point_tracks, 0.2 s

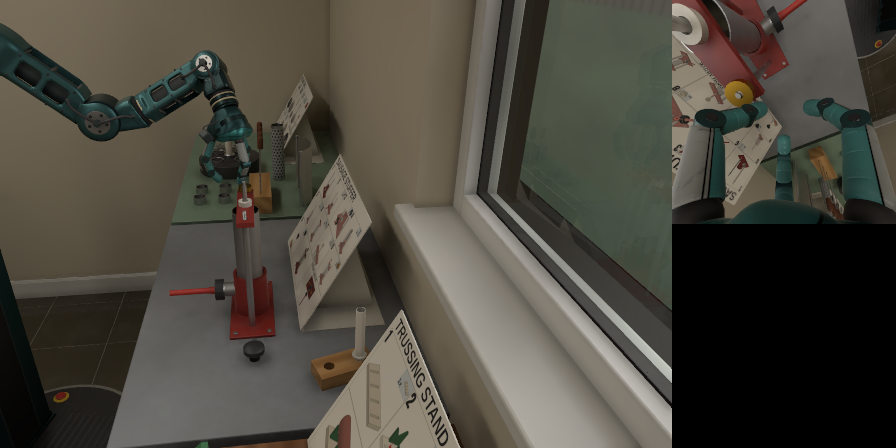R -236 -113 1273, 0 89 45, -61 -35 71, 50, tips 0 -31 152, 30 17 153, -29 17 153. Base. Camera 766, 1 -89 -45
0: (228.3, 123.8, 1.219)
1: (240.3, 178.8, 1.248)
2: (225.8, 170.0, 1.297)
3: (0.000, -0.031, 0.152)
4: (0.030, 0.017, 0.153)
5: (-0.029, 0.017, 0.153)
base: (0.000, 0.000, 0.000)

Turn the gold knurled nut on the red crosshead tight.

0: (241.3, 125.7, 1.212)
1: (253.1, 181.0, 1.241)
2: (237.7, 172.0, 1.290)
3: (0.000, -0.033, 0.152)
4: (0.029, 0.017, 0.153)
base: (0.000, 0.000, 0.001)
